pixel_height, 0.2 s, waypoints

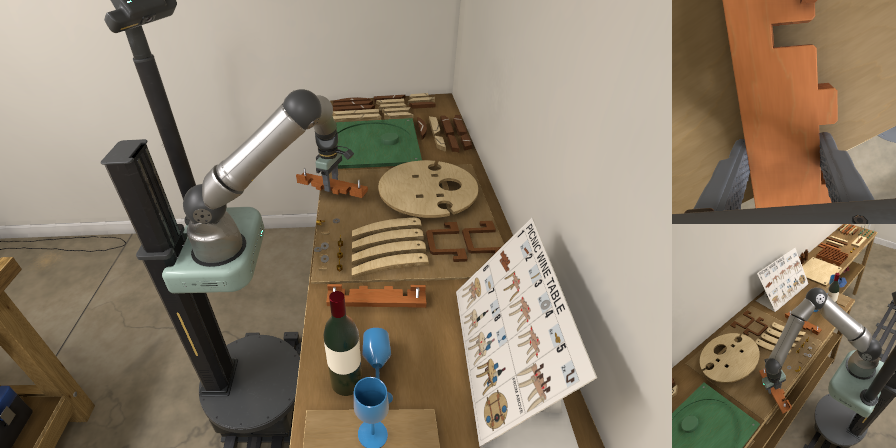R -85 882 1354, 0 100 0, -47 0 -89, 49. Base. Camera 929, -5 62 78, 100 8 0

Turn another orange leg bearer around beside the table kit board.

R330183048500543500490 B500500500
